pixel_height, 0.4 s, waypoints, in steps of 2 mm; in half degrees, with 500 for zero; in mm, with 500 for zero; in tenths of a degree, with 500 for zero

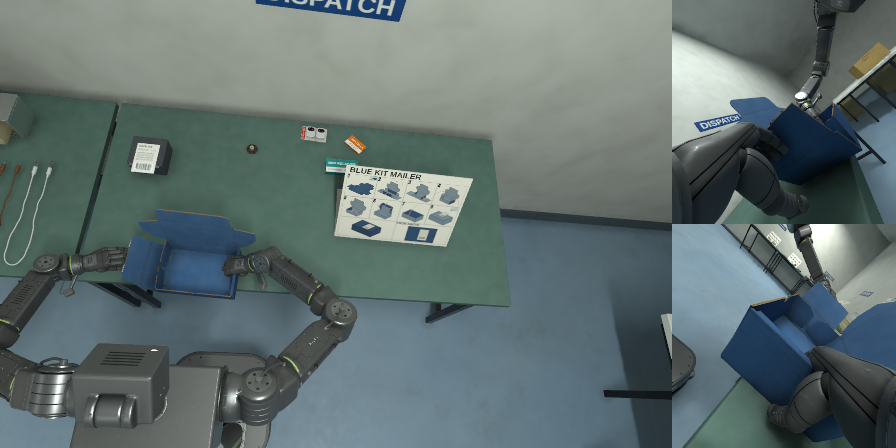R -171 1414 350, -9 100 0, -100 -9 4, 22, tips 13 22 104, 18 56 105, 4 57 105, -11 57 102, -23 59 92. L -510 1354 357, 66 74 17, -71 68 -19, 54, tips 13 -6 105, 18 -72 105, 3 -73 105, -10 -74 102, -23 -75 91. Base. Camera 2227, 11 93 36, 99 -12 0

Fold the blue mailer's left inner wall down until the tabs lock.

R235274403500500501497t500503500i500499500m500500500r500500500l500500500 L143263443501511495499t500500500i500500500m500499500r500500500l500500500 B500500500
